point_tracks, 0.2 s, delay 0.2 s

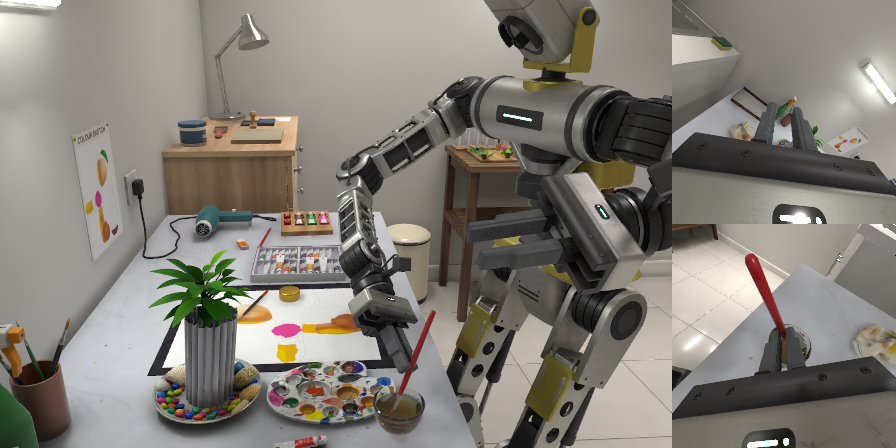R 108 217 825, 31 73 -61, -70 -26 -66, 8. L 140 19 498, -99 14 -9, -16 -74 66, 22. Base. Camera 572, 0 -94 -34
0: (377.2, 300.0, 0.899)
1: (410.3, 364.0, 0.834)
2: (399.2, 362.4, 0.816)
10: (605.4, 226.2, 0.509)
11: (477.3, 227.2, 0.512)
12: (492.9, 261.3, 0.484)
base: (0.000, 0.000, 0.000)

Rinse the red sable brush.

0: (386.4, 300.7, 0.897)
1: (418.7, 364.8, 0.830)
2: (410.8, 363.6, 0.816)
10: (605.9, 226.5, 0.508)
11: (477.7, 227.5, 0.511)
12: (493.3, 261.7, 0.484)
